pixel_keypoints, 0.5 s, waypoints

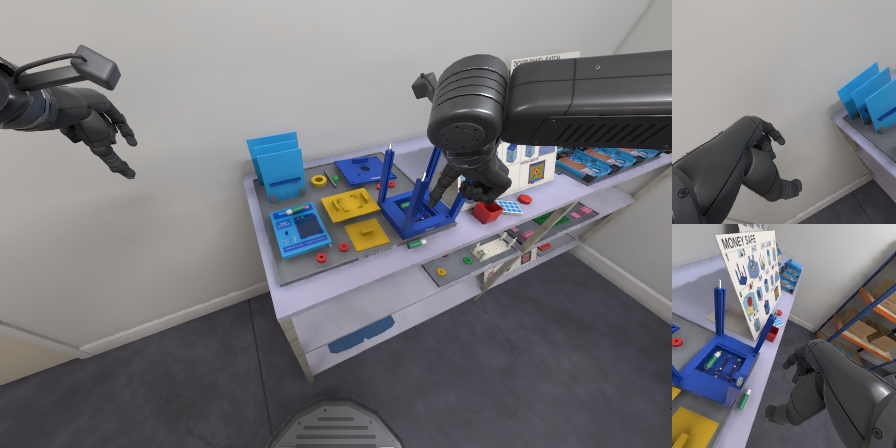R 222 -52 433, -6 55 83, 95 -22 21, 41, tips 15 7 125, 15 83 126, 6 44 74, -10 40 66, -22 39 60. L -347 -116 378, -9 48 87, 33 84 -43, 39, tips 15 -10 125, 15 -84 126, 6 -44 74, -10 -40 66, -22 -39 60. Base. Head 0 38. Camera 470, 0 -68 -73

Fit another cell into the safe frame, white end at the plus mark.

R634412612592482589613473585t500502500i500501500m501500500r500501500l500500499 L221284498291412502294378496t500500500i500500500m500500500r500500499l500500500 B500500500
